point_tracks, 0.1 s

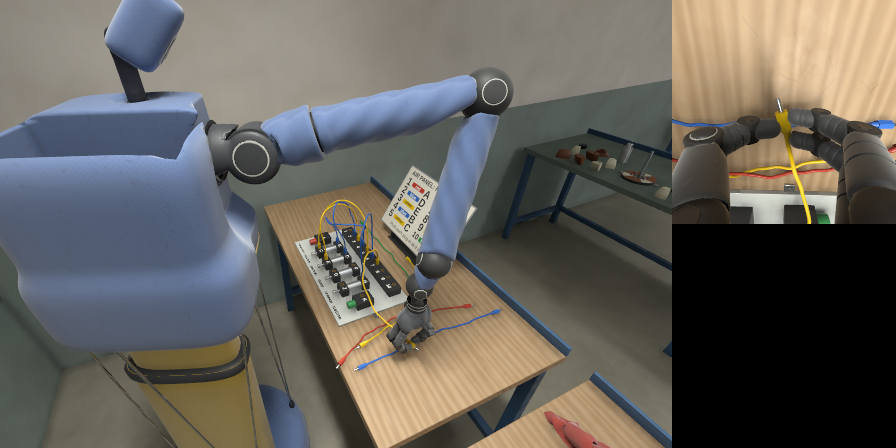R 241 392 1093, 2 83 56, -93 23 -30, 8, tips 0 -15 157, 15 13 160, -15 18 158. Base. Camera 1847, -2 -82 -57
0: (413.0, 318.6, 1.026)
1: (412.6, 341.7, 1.097)
2: (405.3, 344.5, 1.089)
3: (0.000, -0.015, 0.157)
4: (0.015, 0.013, 0.160)
5: (-0.015, 0.018, 0.158)
base: (0.000, 0.000, 0.000)

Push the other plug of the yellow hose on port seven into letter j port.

0: (416.6, 312.1, 1.015)
1: (415.3, 337.3, 1.083)
2: (409.2, 337.7, 1.082)
3: (0.000, -0.008, 0.154)
4: (0.015, 0.004, 0.156)
5: (-0.015, 0.014, 0.157)
